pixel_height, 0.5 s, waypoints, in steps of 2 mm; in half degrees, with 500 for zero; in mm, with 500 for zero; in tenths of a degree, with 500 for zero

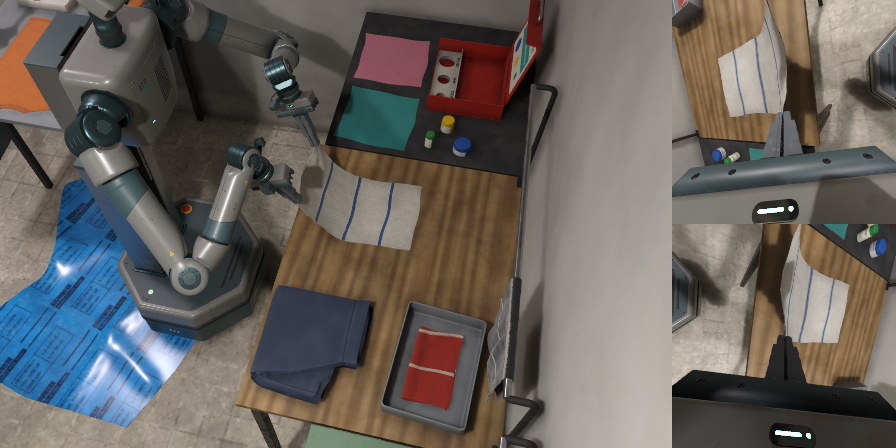R -149 1485 1052, 46 88 11, 88 -44 -20, 2. L -101 1486 1269, 37 88 -29, -88 43 20, 2. Base. Camera 2436, -2 84 54, 100 2 0

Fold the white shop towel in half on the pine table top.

R317197489508500535498 L334138490507500535498 B500500500
